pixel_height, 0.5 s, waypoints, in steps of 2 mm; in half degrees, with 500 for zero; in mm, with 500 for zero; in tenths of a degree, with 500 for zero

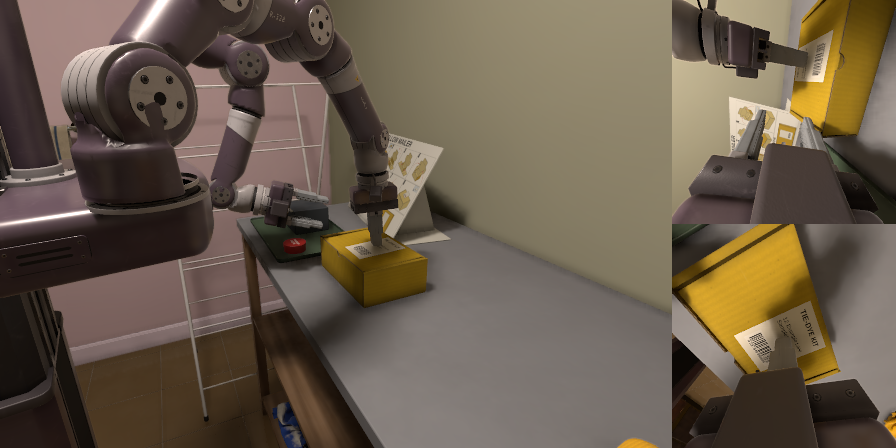R 81 321 821, 6 100 3, 98 -7 17, 0. L -45 274 881, 95 27 15, -27 96 -4, 50. Base. Camera 1272, -1 33 95, 100 3 0

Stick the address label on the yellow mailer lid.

R371242472500500500503 L319210500500500500500 B500500500
